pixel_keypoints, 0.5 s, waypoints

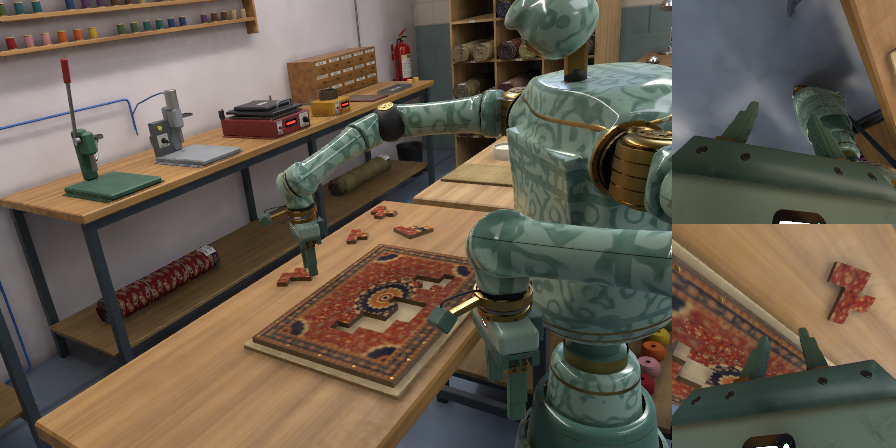R -61 101 1365, 12 93 36, -29 -31 90, 41. L 221 217 755, 13 92 36, -8 -35 93, 69. Base. Camera 1511, -12 -93 -36

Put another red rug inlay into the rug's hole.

R462488568466561567471546565 L665626500656716500679778500 B500500500
